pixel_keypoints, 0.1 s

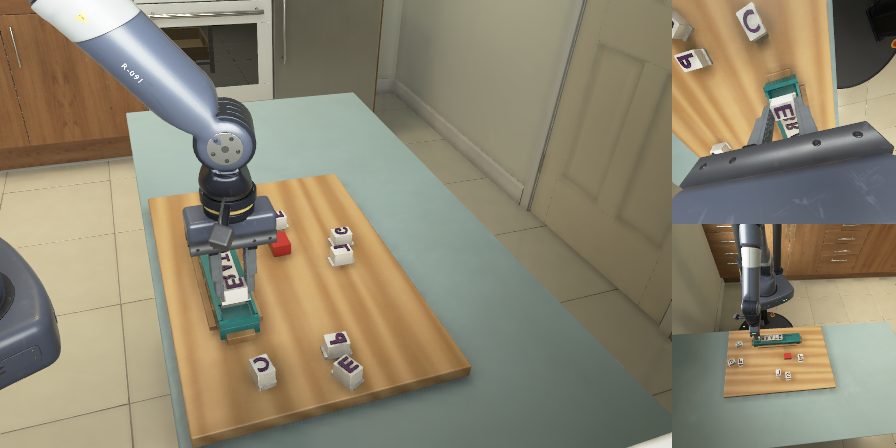R -139 81 808, -4 83 56, -94 16 -31, 31. Base. Camera 623, 5 -83 -56

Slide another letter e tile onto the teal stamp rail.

R393480502413585500384594503 B500500500
